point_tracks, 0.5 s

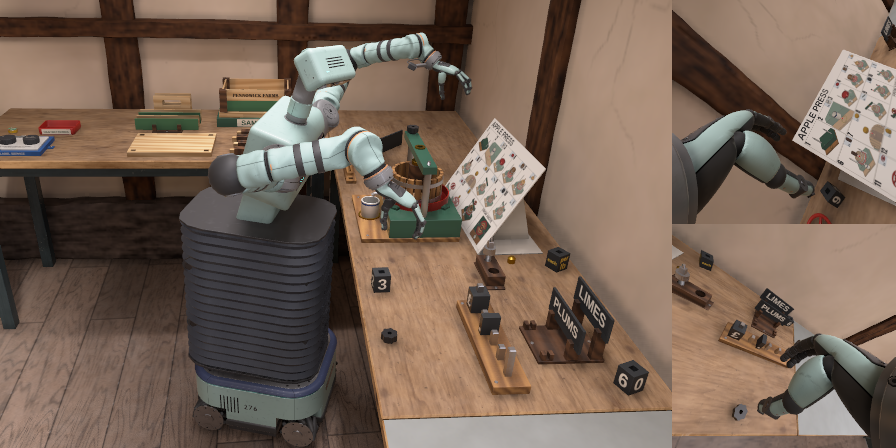R 140 11 1385, -3 88 47, 93 20 -31, 58, tips 12 4 104, 18 74 105, 3 75 105. L 386 -422 2063, 28 91 30, -85 8 52, 71, tips 13 3 105, 18 -81 105, 3 -81 105. Base. Camera 1689, 3 -88 -47
0: (403.9, 177.4, 1.328)
1: (382.3, 224.4, 1.397)
2: (416.9, 231.5, 1.372)
3: (0.012, 0.004, 0.104)
4: (0.018, 0.074, 0.105)
5: (0.003, 0.075, 0.105)
10: (445.8, 56.2, 2.026)
11: (440.8, 95.5, 2.086)
12: (467.5, 90.2, 2.039)
13: (0.013, 0.003, 0.105)
14: (0.018, -0.081, 0.105)
15: (0.003, -0.081, 0.105)
base: (0.000, 0.000, 0.000)

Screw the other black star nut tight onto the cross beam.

0: (398.5, 234.6, 1.333)
1: (377.8, 278.2, 1.404)
2: (411.6, 287.4, 1.375)
4: (0.018, 0.075, 0.105)
10: (445.8, 56.1, 2.026)
11: (440.8, 95.5, 2.086)
12: (467.6, 90.1, 2.039)
13: (0.013, 0.003, 0.104)
